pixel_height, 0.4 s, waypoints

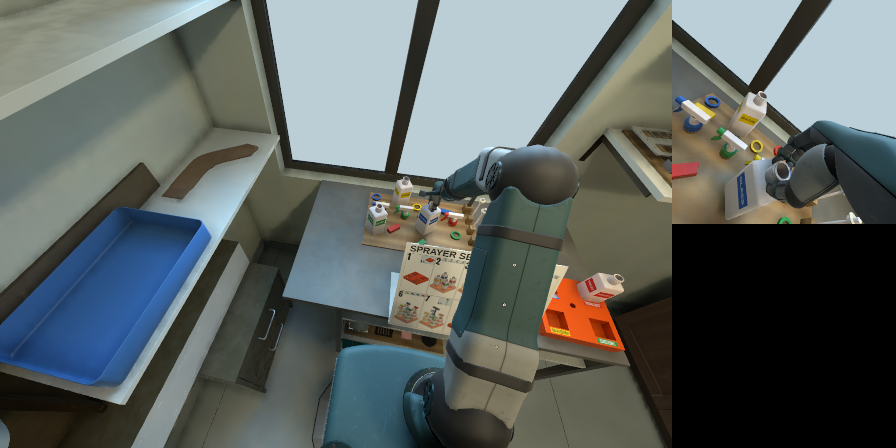R 359 686 620, 0 100 1, 29 -1 96, 17, tips 15 29 124, 25 62 126, 6 62 125. Base. Camera 855, 0 79 61, 100 0 0

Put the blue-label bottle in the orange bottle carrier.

R471218245499522500486t502515496i498491497m500493497
